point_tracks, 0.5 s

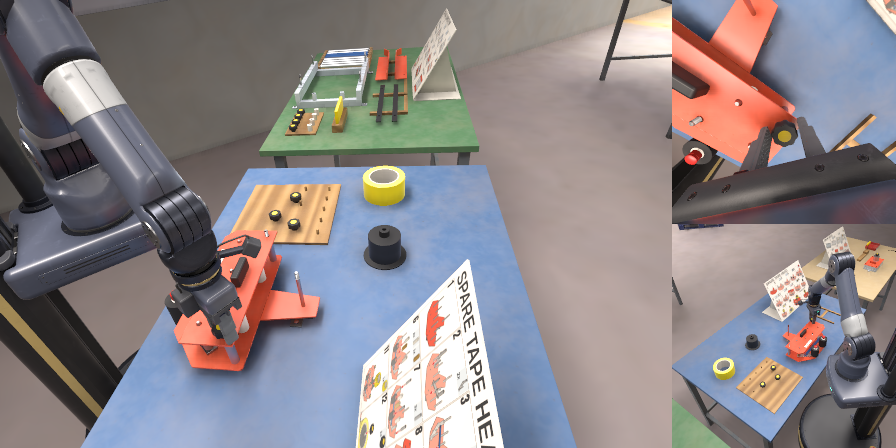R -187 171 656, 9 79 61, 71 37 -59, 39. Base. Camera 625, -9 -79 -61
0: (199.7, 275.3, 0.583)
1: (212.0, 317.7, 0.673)
2: (231.4, 336.4, 0.638)
base: (0.000, 0.000, 0.000)

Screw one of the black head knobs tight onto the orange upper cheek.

0: (199.7, 274.8, 0.582)
1: (203.3, 330.5, 0.652)
2: (239.1, 322.4, 0.659)
